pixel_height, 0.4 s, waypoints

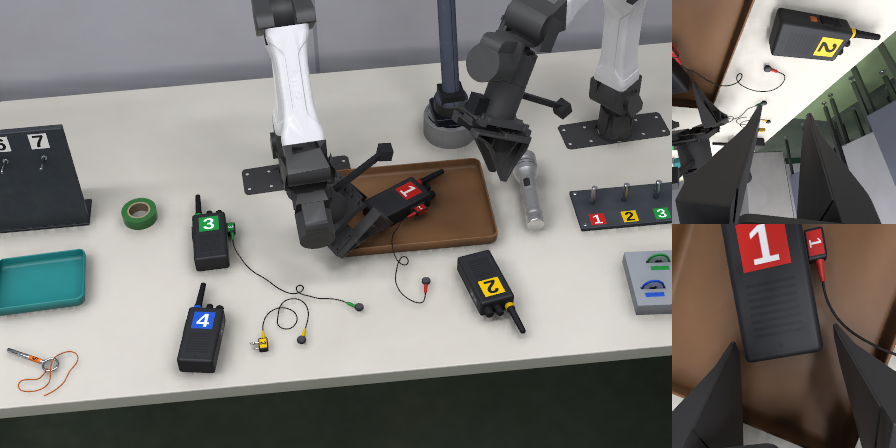R 1 1371 1369, 44 85 30, 56 0 -83, 75. L 202 1228 1307, -34 85 -40, 38 -26 -89, 34. Camera 1406, -3 72 70, 100 5 0

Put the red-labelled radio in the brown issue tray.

R371193077496502501500 L499169178500500500499
